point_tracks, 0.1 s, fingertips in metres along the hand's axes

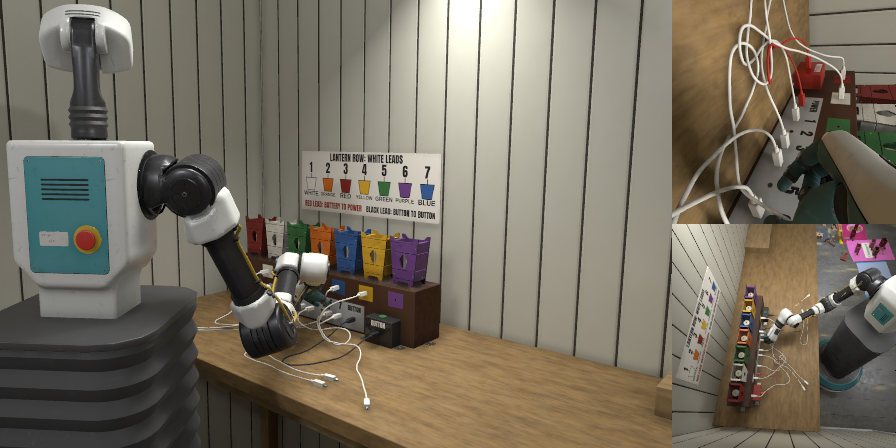R -42 227 1665, 49 59 64, -75 -10 66, 14, tips 14 26 124, 15 66 125, 6 44 72, -10 40 66, -22 40 58. Base. Camera 530, 0 -99 -14
0: (297.3, 281.2, 1.588)
1: (324.5, 304.6, 1.654)
2: (315.6, 302.4, 1.676)
3 thumb: (0.014, 0.026, 0.124)
4 index: (0.015, 0.066, 0.125)
5 middle: (0.006, 0.044, 0.072)
6 ring: (-0.010, 0.040, 0.066)
7 little: (-0.022, 0.040, 0.058)
base: (0.000, 0.000, 0.000)

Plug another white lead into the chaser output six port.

0: (294.6, 263.7, 1.585)
1: (320.5, 288.7, 1.652)
2: (312.0, 287.1, 1.672)
3 thumb: (0.015, 0.028, 0.124)
4 index: (0.015, 0.065, 0.125)
5 middle: (0.006, 0.044, 0.073)
7 little: (-0.021, 0.040, 0.059)
